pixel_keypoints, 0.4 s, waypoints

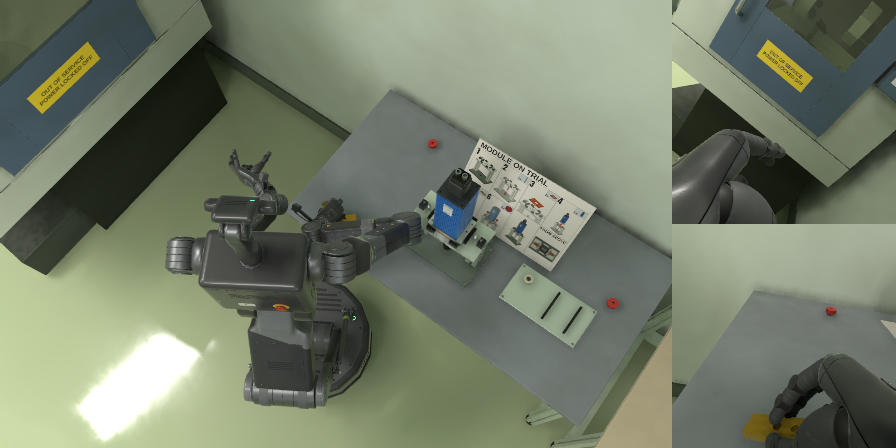R -29 -60 2148, -12 -8 99, 75 -66 3, 12, tips 14 32 124, 22 51 122, 5 66 125, -10 43 56, -22 42 51. L -284 -233 2020, 9 -81 58, 99 3 -11, 96, tips 15 12 123, 23 -106 124, 6 -107 125, -10 -40 66, -22 -39 59. Base. Camera 2026, -10 -37 -92

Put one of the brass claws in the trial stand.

R495477500488477500493471500t498517494i500500500m500482492r500500500l501498502 L409436500432395500398394500t500500500i500500500m500500500r500500500l500500500 B494490496
